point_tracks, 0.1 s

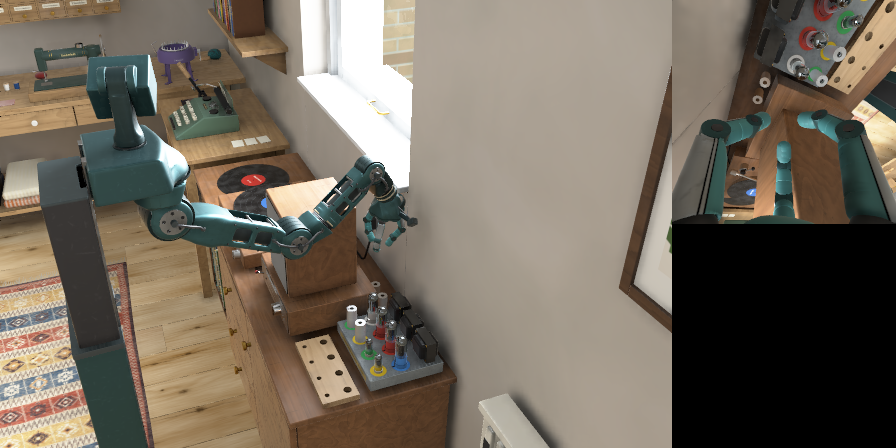R 121 50 1896, -14 82 55, -96 2 -28, 38, tips 0 -27 152, 24 14 152, -24 14 152. Base. Camera 1295, -2 -85 -52
0: (386.4, 204.9, 1.829)
1: (388.1, 240.6, 1.904)
2: (368.5, 241.2, 1.888)
3: (0.000, -0.027, 0.152)
4: (0.024, 0.014, 0.152)
5: (-0.024, 0.014, 0.152)
base: (0.000, 0.000, 0.000)

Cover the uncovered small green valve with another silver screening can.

0: (386.2, 210.9, 1.840)
1: (388.0, 246.2, 1.914)
2: (368.5, 246.8, 1.898)
4: (0.024, 0.013, 0.152)
5: (-0.023, 0.014, 0.152)
